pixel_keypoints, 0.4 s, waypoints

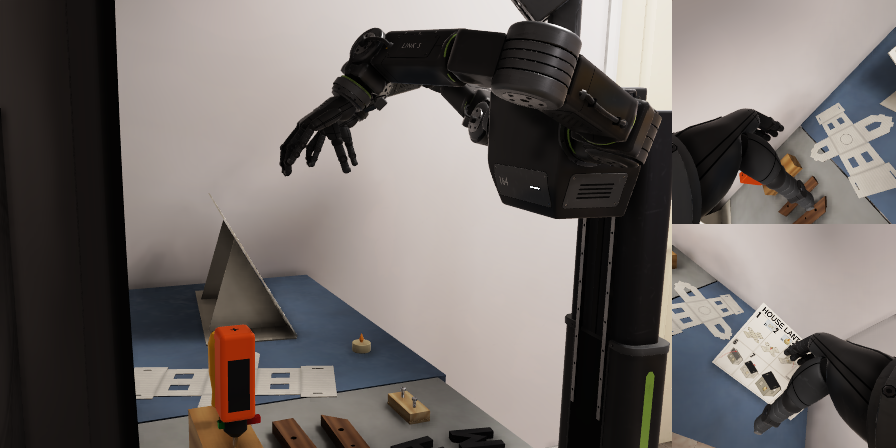R -6 -140 1501, -1 98 17, -97 4 -25, 81, tips 13 -10 103, 18 89 104, 3 90 105, -11 90 102, -24 88 86. L -32 -91 1077, -1 98 17, 97 -4 25, 81, tips 13 10 103, 18 -89 104, 3 -90 105, -11 -90 102, -24 -88 86. Base. Camera 487, 1 -99 -17

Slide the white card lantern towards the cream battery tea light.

R499325503519405503477406503 L483300504511411504452413504
